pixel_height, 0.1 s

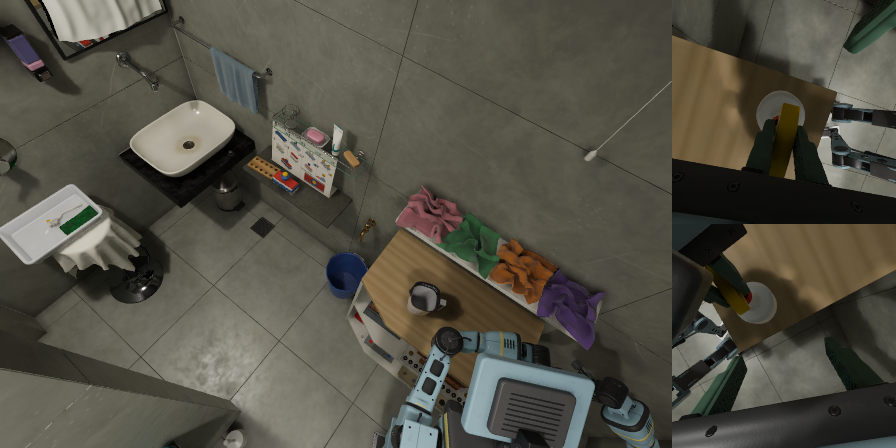R 945 1330 124, -16 97 20, 79 1 61, 88. L 845 1382 163, 21 97 -14, -53 -1 -85, 21. Base. Camera 1549, 7 86 50, 100 -9 0

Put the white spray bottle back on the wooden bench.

R556383220 L520373166500500500479 B500500500
